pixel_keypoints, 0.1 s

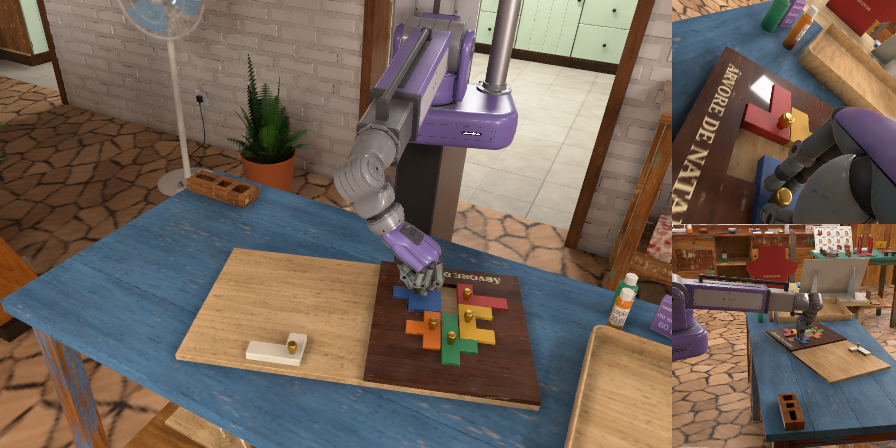R 147 108 985, 1 82 57, 90 24 -37, 10, tips 14 34 122, 24 55 121, 6 62 123, -8 29 68, -18 31 60. Camera 661, 3 -84 -54

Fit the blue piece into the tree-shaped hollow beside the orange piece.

R586507500569583503592594497t500492500i500513502m500509500r500500504l500500504
